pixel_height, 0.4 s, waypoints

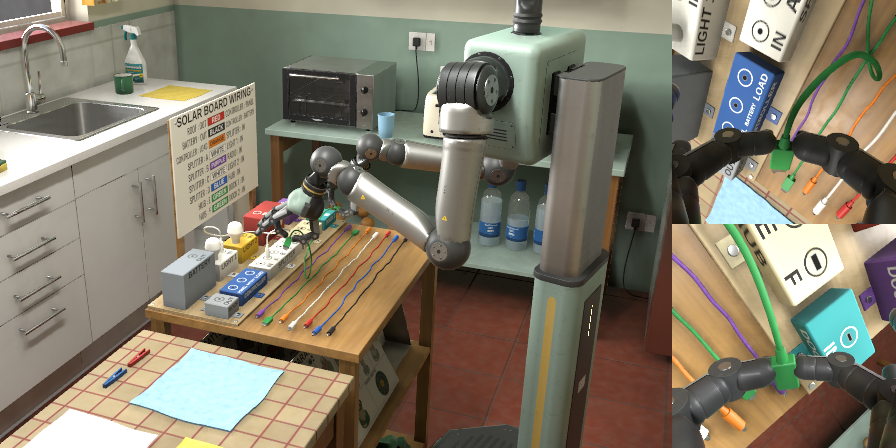R 6 864 2239, -40 89 20, -59 -42 69, 10, tips 0 -14 127, 23 79 145, 0 13 130, -23 81 144. L -113 802 1882, -40 91 13, 91 41 -2, 10, tips 0 15 129, 23 -78 145, 0 -13 131, -23 -78 145. Base. Camera 947, 0 37 93, 100 -1 0

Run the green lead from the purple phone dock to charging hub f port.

R346208085481540534490t500511494i500500500m500481487r500500500 L305230145539465507490t500494496i500500500m500510494r500500500 B500500500
